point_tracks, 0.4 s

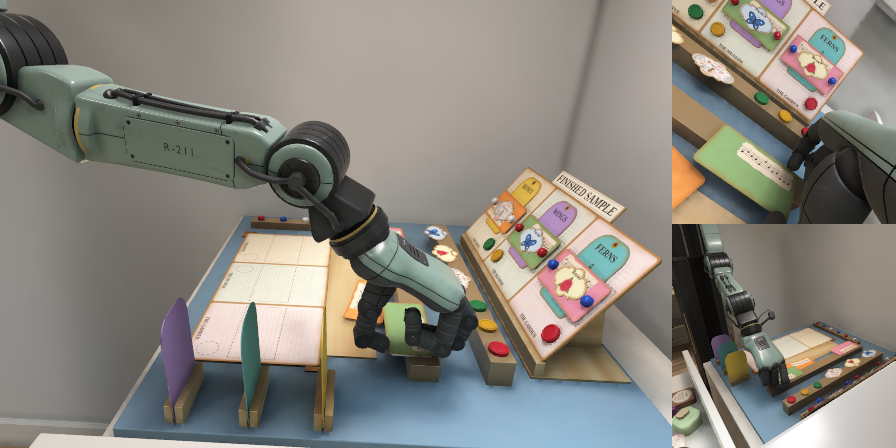R 90 153 542, -3 93 37, 100 4 -2, 32, tips 21 21 133, 21 93 134, 8 52 84, -13 48 75. Camera 378, 4 -93 -37
0: (420.0, 260.3, 0.498)
1: (387.8, 349.0, 0.543)
2: (431.5, 351.1, 0.542)
3: (0.021, 0.021, 0.133)
4: (0.021, 0.093, 0.134)
5: (0.008, 0.052, 0.084)
6: (-0.013, 0.048, 0.075)

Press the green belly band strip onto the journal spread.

0: (419.9, 255.1, 0.496)
1: (387.3, 344.6, 0.541)
2: (431.9, 346.7, 0.540)
3: (0.020, 0.020, 0.135)
4: (0.021, 0.093, 0.136)
5: (0.008, 0.052, 0.085)
6: (-0.013, 0.048, 0.076)
